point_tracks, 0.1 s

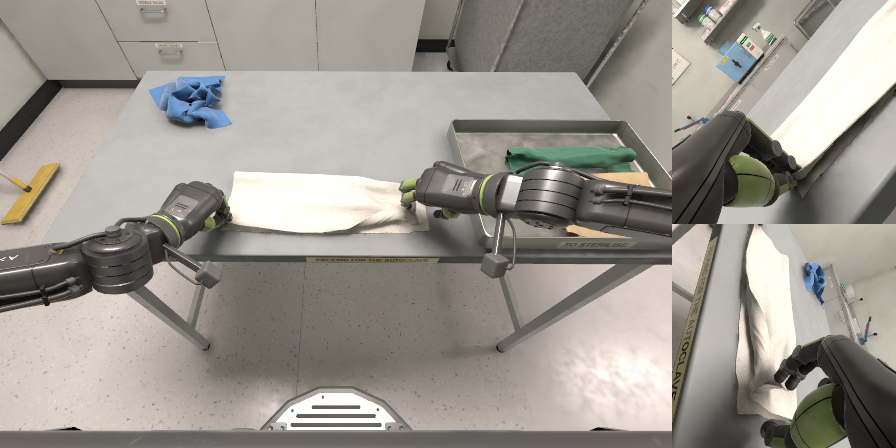R 164 -31 602, 0 16 99, -90 -43 7, 40, tips 15 19 124, 24 74 125, 7 74 125, -10 40 66, -22 39 59. L -213 -13 607, 1 17 98, -34 92 -16, 0, tips 15 -44 124, 24 -50 126, 6 -47 125, -10 -43 56, -22 -42 51. Base. Head 0 55. Camera 1329, 0 -57 -82
0: (444.8, 188.7, 0.484)
1: (438.5, 212.9, 0.600)
2: (408.5, 199.1, 0.605)
3: (0.015, 0.019, 0.124)
4: (0.024, 0.074, 0.125)
5: (0.007, 0.074, 0.125)
6: (-0.010, 0.040, 0.066)
7: (-0.022, 0.039, 0.059)
10: (192.5, 200.7, 0.489)
11: (218.8, 221.2, 0.605)
12: (223.1, 211.3, 0.608)
13: (0.015, -0.044, 0.124)
14: (0.024, -0.050, 0.126)
15: (0.006, -0.047, 0.125)
16: (-0.010, -0.043, 0.056)
17: (-0.022, -0.042, 0.051)
base: (0.000, 0.000, 0.000)
head: (0.000, 0.960)

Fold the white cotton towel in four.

0: (447.3, 182.4, 0.473)
1: (440.4, 208.3, 0.589)
2: (409.9, 194.3, 0.593)
3: (0.015, 0.019, 0.125)
7: (-0.021, 0.040, 0.059)
10: (192.4, 200.7, 0.488)
11: (218.8, 221.2, 0.605)
12: (223.1, 211.3, 0.608)
13: (0.018, -0.072, 0.110)
14: (0.019, -0.035, 0.119)
15: (0.004, -0.034, 0.117)
16: (-0.011, -0.043, 0.056)
